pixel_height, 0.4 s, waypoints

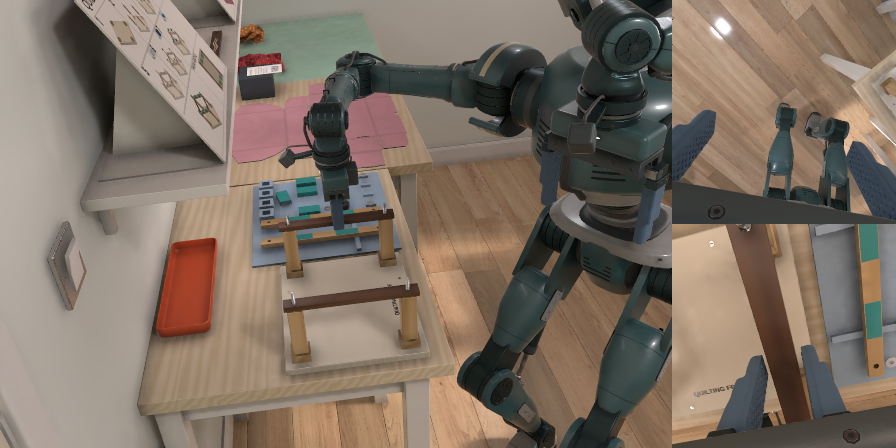R -55 705 1103, 0 100 0, -10 0 100, 30. L 266 442 667, 0 100 0, -65 0 76, 110. Base. Camera 840, -4 55 84, 100 8 0

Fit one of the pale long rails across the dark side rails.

R336210152500500500500 B500500500
